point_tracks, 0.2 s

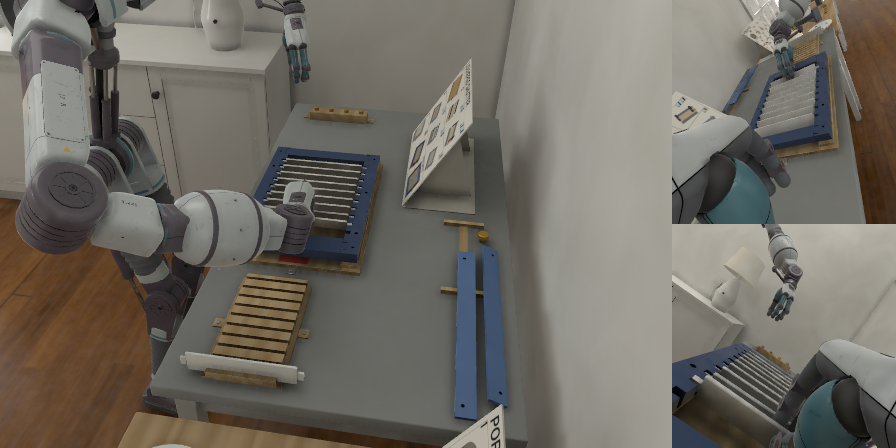R -83 -19 1503, 9 36 93, 11 -93 35, 5, tips 21 44 153, 28 70 155, 5 70 155. L -124 -467 1895, 0 81 59, -31 -56 77, 50, tips 22 -23 153, 29 -93 155, 6 -93 154. Base. Camera 1736, 0 -81 -59
0: (293.7, 195.3, 1.391)
1: (300.5, 219.9, 1.498)
2: (301.8, 210.3, 1.507)
3: (0.021, 0.044, 0.153)
4: (0.028, 0.070, 0.155)
5: (0.005, 0.070, 0.155)
10: (293.2, 32.8, 1.824)
11: (291.9, 67.2, 1.922)
12: (297.8, 75.6, 1.868)
13: (0.022, -0.023, 0.153)
14: (0.029, -0.093, 0.155)
15: (0.006, -0.093, 0.154)
base: (0.000, 0.000, 0.000)

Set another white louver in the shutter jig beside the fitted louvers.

0: (291.5, 191.4, 1.362)
1: (298.4, 218.1, 1.468)
2: (300.1, 205.6, 1.480)
3: (0.021, 0.041, 0.152)
4: (0.028, 0.074, 0.154)
5: (0.005, 0.073, 0.154)
10: (293.1, 32.8, 1.824)
11: (291.8, 67.2, 1.922)
12: (297.7, 75.6, 1.868)
